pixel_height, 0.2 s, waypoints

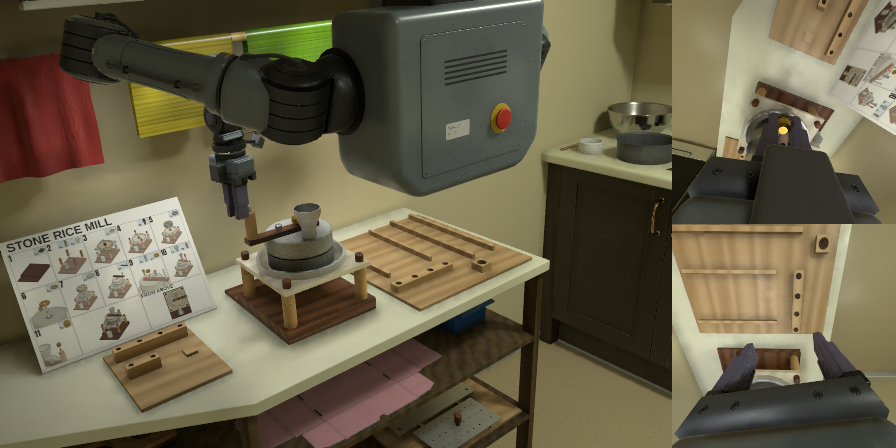R 138 503 1497, 1 100 0, 73 0 -68, 78. L -240 464 1256, 0 100 0, -72 0 70, 19. Base. Camera 776, -2 37 93, 100 6 0

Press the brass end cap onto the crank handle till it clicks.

R403182272 L241193338500520500482
